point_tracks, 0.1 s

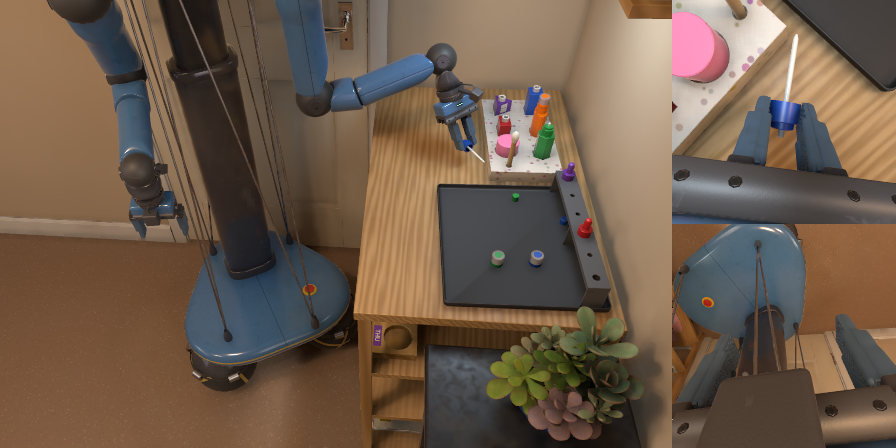R -427 14 1416, 1 59 81, -100 5 -3, 94. L 333 -210 1465, 36 84 40, -87 46 -20, 27. Base. Camera 1821, -5 -69 -72
0: (150.0, 198.8, 1.319)
1: (186.2, 227.5, 1.418)
2: (140.1, 229.9, 1.415)
10: (451.8, 98.0, 1.417)
11: (457.1, 145.4, 1.461)
12: (472.0, 137.5, 1.470)
base: (0.000, 0.000, 0.000)

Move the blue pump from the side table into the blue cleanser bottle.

0: (150.1, 198.7, 1.319)
1: (186.3, 227.4, 1.418)
2: (140.2, 229.9, 1.415)
10: (463.7, 83.5, 1.397)
11: (471.0, 127.5, 1.462)
12: (485.6, 120.1, 1.458)
